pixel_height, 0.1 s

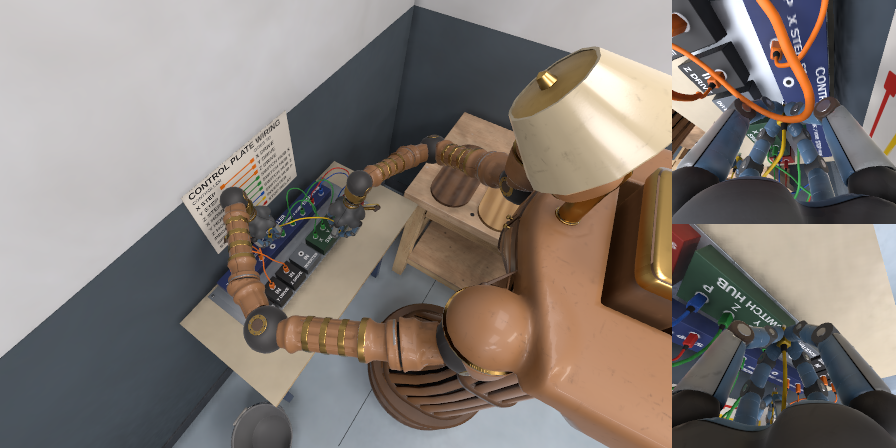R -2 1090 664, -23 97 -3, -53 -15 -84, 9, tips 0 -14 177, 14 0 178, 1 14 178, -14 1 178. L -262 1083 638, 20 97 12, -97 18 14, 9, tips 0 14 177, 14 0 178, 0 -15 177, -15 0 178. Base. Camera 1221, -1 84 54, 100 1 0

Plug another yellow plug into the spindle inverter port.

R334229128499507498491t500529480i459500465m499458466r541499467 L269239105500500502491t500472480i459500466m500540468r541500466 B500500500
